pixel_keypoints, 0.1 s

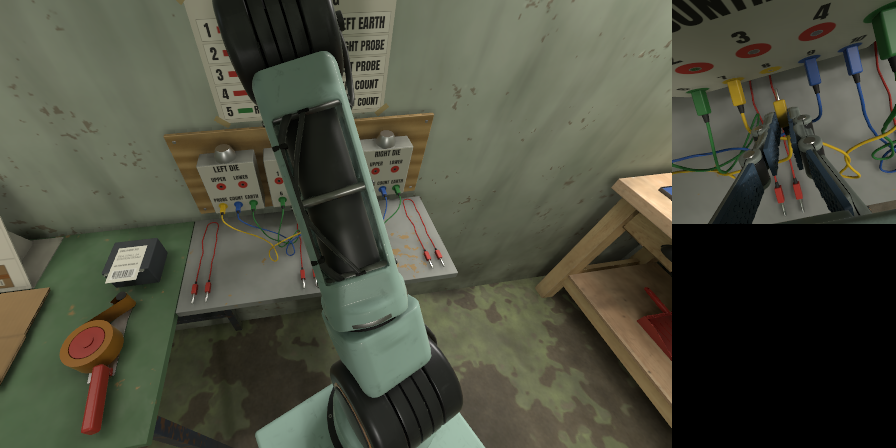R -62 -57 861, -5 43 90, 99 -11 11, 12. Camera 749, 0 -67 -74

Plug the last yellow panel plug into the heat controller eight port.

R477437514474471513481469512
